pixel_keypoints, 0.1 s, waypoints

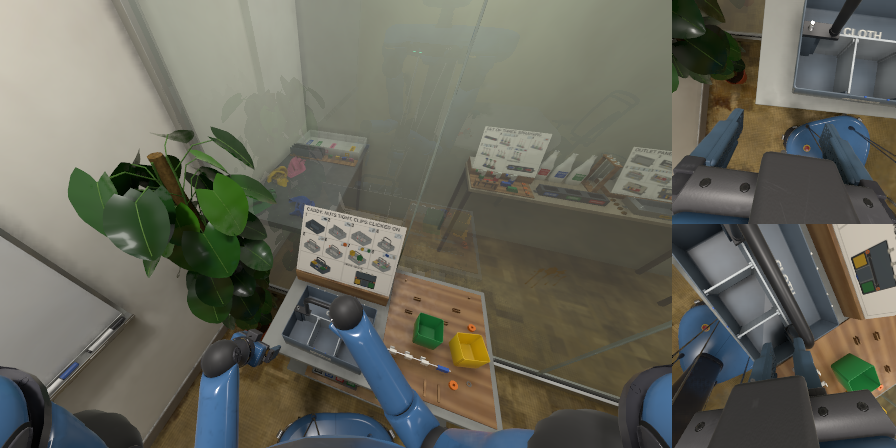R 32 309 701, 4 49 87, 62 -70 36, 24. L -230 371 699, 9 34 93, 92 33 -21, 94. Base. Camera 994, 0 -71 -71

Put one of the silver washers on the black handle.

R537664550528681534538670529 L408685501442688500411664500 B500500500
